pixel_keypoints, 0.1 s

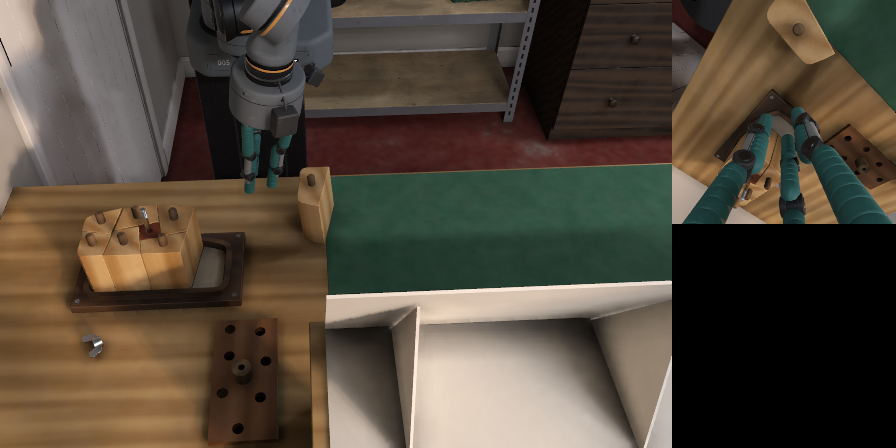R -120 -72 1031, -15 65 74, 99 15 8, 27. Base. Camera 1718, -1 -69 -73

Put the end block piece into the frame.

R442327510424419506454417511 B500500500
